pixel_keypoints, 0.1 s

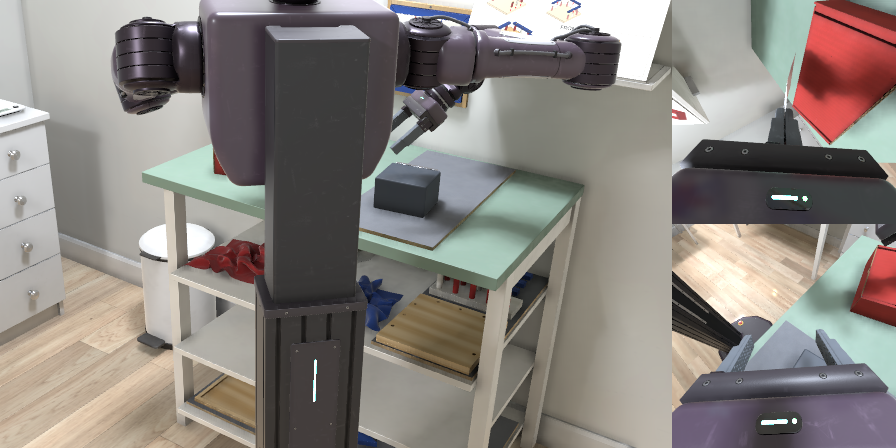R 115 -179 1683, -75 65 11, -23 -42 88, 88. L -147 -285 1911, -27 17 95, -20 95 -23, 0. Base. Camera 730, 4 -91 -42

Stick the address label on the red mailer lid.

R577316524540379536531363514 L450312504438340504440333503 B500500500
